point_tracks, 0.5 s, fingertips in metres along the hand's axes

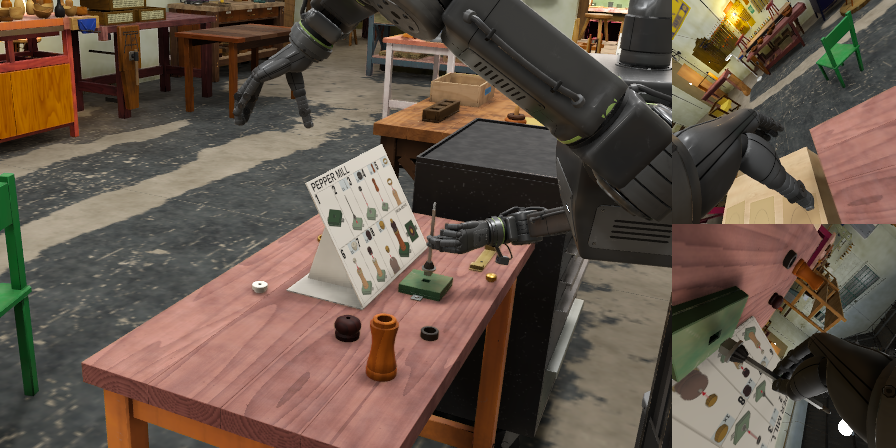R 209 35 1600, -90 -7 43, -43 29 -85, 0, tips 12 33 104, 19 45 106, 5 46 105, -9 36 47, -18 35 43. L -90 -157 1110, -4 94 34, 98 10 -15, 81, tips 13 10 103, 18 -89 104, 3 -90 105, -11 -90 102, -24 -88 86. Base. Camera 690, 4 -94 -34
0: (486.8, 244.3, 1.549)
1: (433.4, 238.0, 1.609)
2: (430.4, 240.9, 1.592)
3 thumb: (0.012, 0.033, 0.104)
4 index: (0.019, 0.045, 0.106)
5 middle: (0.005, 0.046, 0.105)
6 ring: (-0.009, 0.036, 0.047)
7 little: (-0.018, 0.035, 0.043)
10: (275.5, 36.1, 1.070)
11: (307.4, 120.8, 1.103)
12: (242.2, 115.8, 1.118)
13 thumb: (0.013, 0.010, 0.103)
14 index: (0.018, -0.089, 0.104)
15 middle: (0.003, -0.090, 0.105)
16 ring: (-0.011, -0.090, 0.102)
17 little: (-0.024, -0.088, 0.086)
base: (0.000, 0.000, 0.000)

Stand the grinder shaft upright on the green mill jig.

0: (486.1, 245.6, 1.554)
1: (432.3, 239.7, 1.612)
2: (429.5, 242.5, 1.594)
3 thumb: (0.015, 0.053, 0.096)
4 index: (0.017, 0.034, 0.101)
5 middle: (0.004, 0.037, 0.100)
6 ring: (-0.009, 0.035, 0.047)
10: (275.5, 36.1, 1.070)
11: (307.3, 120.9, 1.103)
12: (242.1, 115.8, 1.118)
